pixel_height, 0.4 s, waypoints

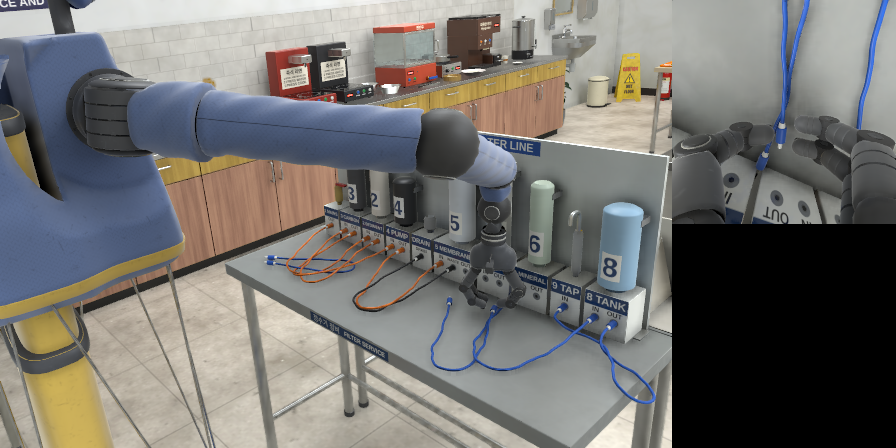R 332 760 1310, -1 100 1, -92 -1 40, 22, tips 0 -23 159, 15 21 160, -15 21 160. Camera 788, -3 36 93, 100 8 0

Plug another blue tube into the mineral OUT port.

R492310009500503500501t500500500i500500500m500500500
